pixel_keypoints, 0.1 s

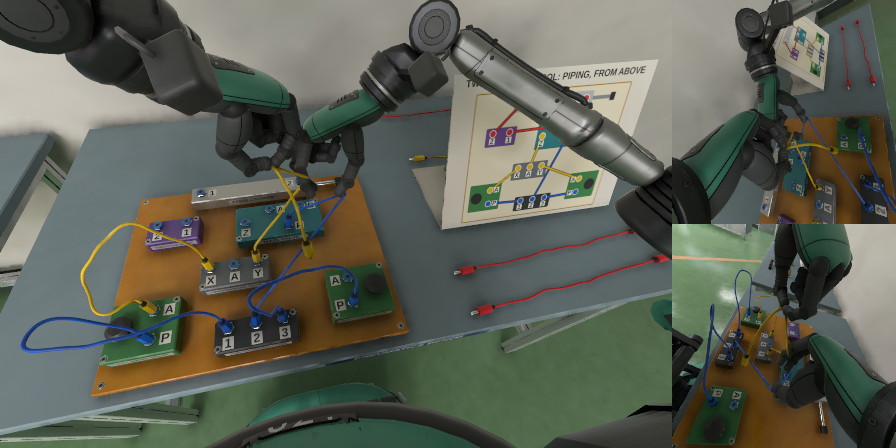R -13 -53 418, -7 80 60, -100 -8 0, 25, tips 16 30 123, 24 70 126, 6 69 126, -10 40 66, -22 39 59. L -77 -66 339, -2 59 81, -68 58 -44, 0, tips 16 -41 107, 19 -54 110, 7 -45 63, -10 -43 56, -22 -42 51. Base. Head -11 49. Camera 1315, 2 -58 -81

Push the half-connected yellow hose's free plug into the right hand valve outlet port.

R498306497518440498470435500t496473501i499494499m500500500r500500500l500500500 L410255484426422489439409489t502494496i501509494m500501501r499500499l500500500 B500500500
